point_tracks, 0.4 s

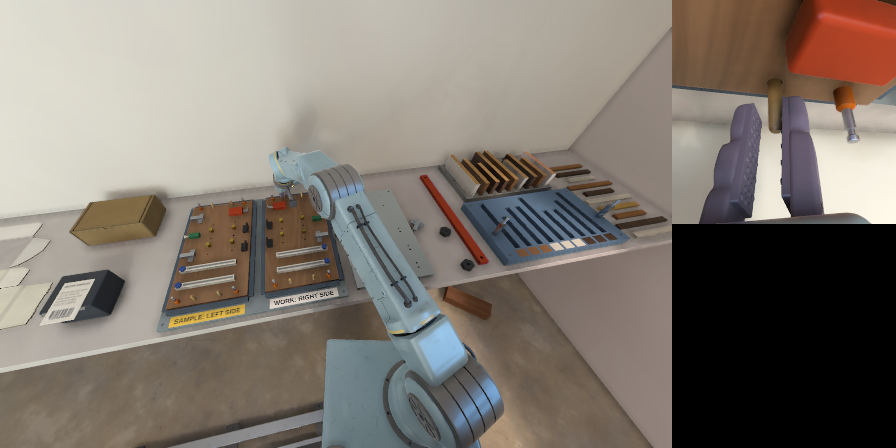R -209 -117 911, -23 40 89, -76 50 -42, 14. Base. Head 2 49. Camera 656, 0 -65 -76
0: (282.5, 175.5, 0.805)
1: (285.4, 191.3, 0.918)
2: (277.9, 195.2, 0.904)
base: (0.000, 0.000, 0.000)
head: (0.026, 0.863)

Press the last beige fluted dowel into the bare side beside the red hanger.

0: (281.4, 169.2, 0.791)
1: (282.9, 187.0, 0.902)
2: (278.4, 189.3, 0.893)
head: (0.025, 0.862)
